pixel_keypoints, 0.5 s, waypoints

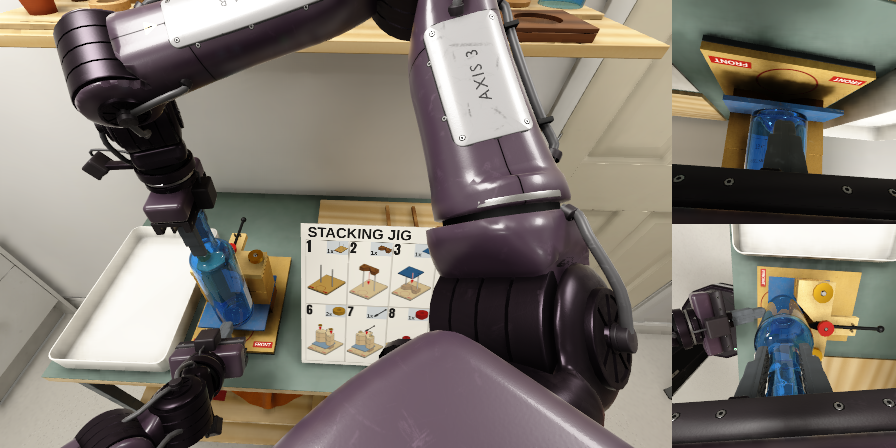R -218 25 496, 0 70 72, -10 -71 70, 30. L -215 206 603, -7 -18 98, -100 6 -6, 0. Base. Head -49 46. Camera 1513, 0 -70 -72

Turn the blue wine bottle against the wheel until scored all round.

R339432508369531522365509495 L369709507384653505397650506 B500500500
